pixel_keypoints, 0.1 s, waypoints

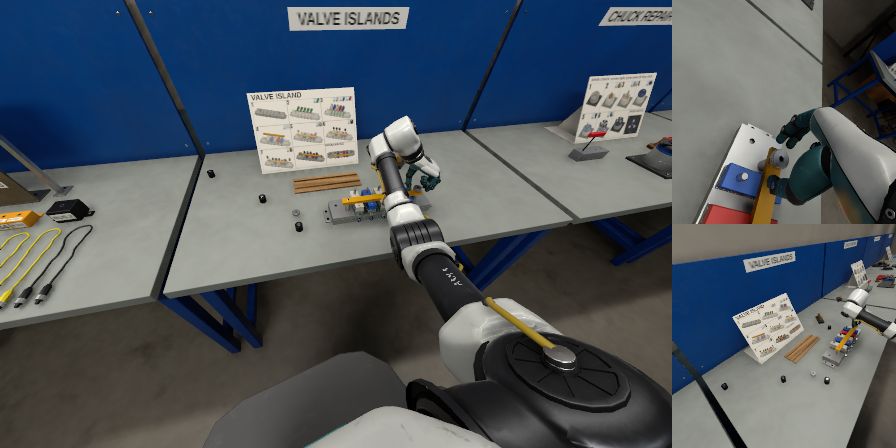R 278 -125 759, -1 67 74, 100 -5 6, 43, tips 14 18 124, 24 75 125, 6 77 125, -10 40 61, -22 41 55. Base. Head -23 46. Camera 571, 2 -67 -74

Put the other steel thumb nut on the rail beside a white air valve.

R592394497573443497588442497t500501500i499499500m500497501r500499502l501498503 B500500500
